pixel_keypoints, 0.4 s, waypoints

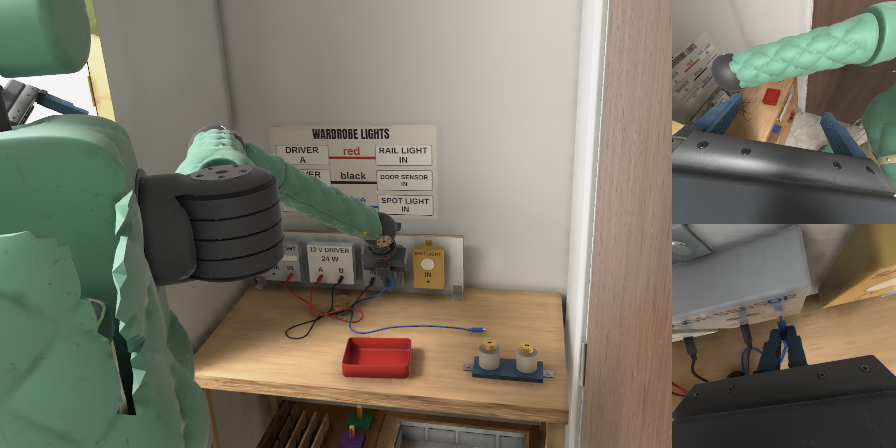R 144 154 1869, 18 67 72, 96 3 -27, 11. L -442 -151 1163, 89 34 31, 2 64 -77, 110. Base. Camera 893, -7 -93 -36

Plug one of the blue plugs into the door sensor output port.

R547539504550581504557581505 L162321500225396500246334500 B500500500
